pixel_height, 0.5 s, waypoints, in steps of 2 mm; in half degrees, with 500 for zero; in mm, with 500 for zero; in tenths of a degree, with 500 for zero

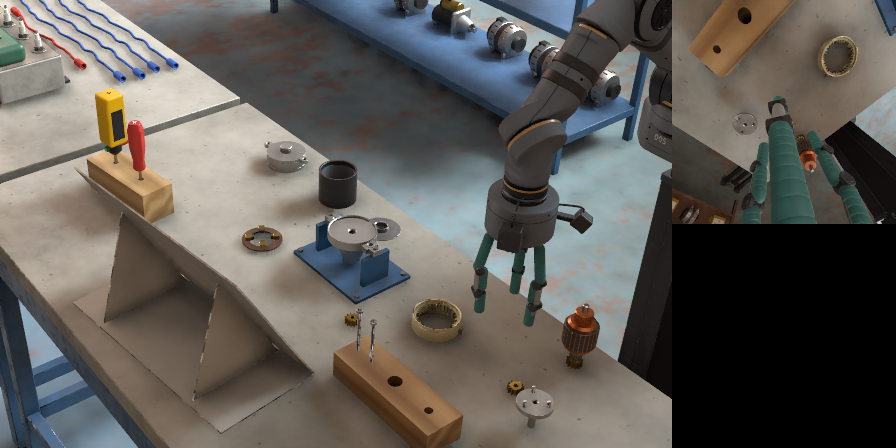R 284 979 1204, 1 100 1, -61 0 79, 72. Base. Camera 1953, 1 57 82, 100 -2 0

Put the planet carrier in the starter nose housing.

R538384444500500500500
